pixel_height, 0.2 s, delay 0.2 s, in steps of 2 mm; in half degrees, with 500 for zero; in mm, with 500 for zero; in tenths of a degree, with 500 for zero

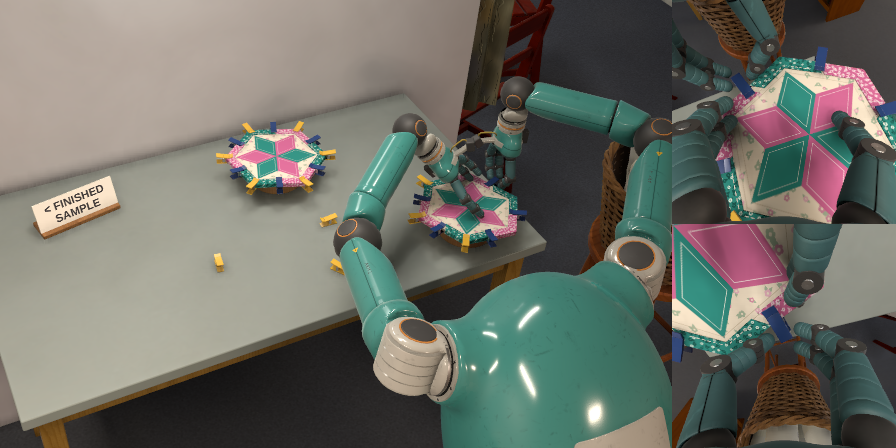R 436 1309 1630, 0 100 1, -25 -1 97, 20, tips 0 -19 145, 12 19 147, -12 18 146. L 372 1297 1564, 70 71 3, 0 4 -100, 108, tips 0 63 146, 12 -63 147, -12 -62 147. Base. Camera 2182, 3 67 74, 100 -5 0

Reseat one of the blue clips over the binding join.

R498178436500500500501t500500500i500500500m500500500 L474189448495499502491t500493501i500506501m500505501 B500500500
